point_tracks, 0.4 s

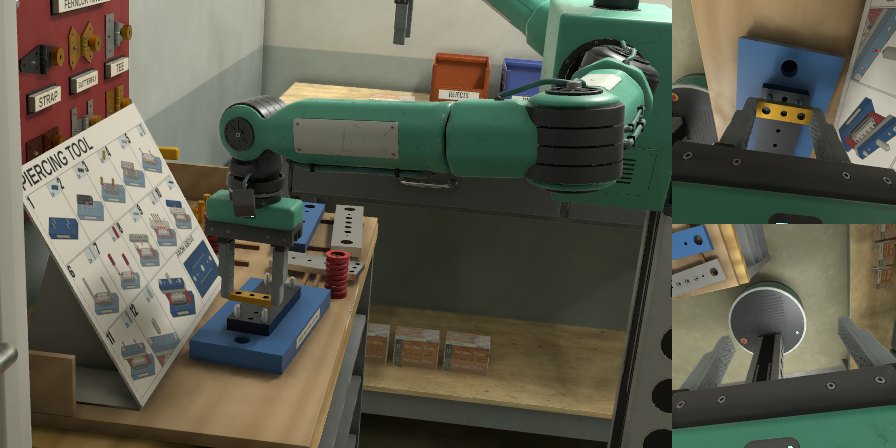R 125 -356 1853, -7 95 30, 16 -29 94, 110. L -105 84 1235, -6 95 31, -97 -13 22, 55. Base. Camera 566, 6 -95 -31
0: (407.0, -32.3, 1.816)
1: (398.1, 37.3, 1.792)
2: (404.4, 29.8, 1.914)
10: (254.1, 198.3, 1.197)
11: (223.1, 285.7, 1.243)
12: (279.6, 294.3, 1.226)
base: (0.000, 0.000, 0.000)

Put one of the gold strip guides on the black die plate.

10: (251.4, 204.3, 1.192)
11: (225.8, 290.5, 1.243)
12: (274.7, 298.0, 1.228)
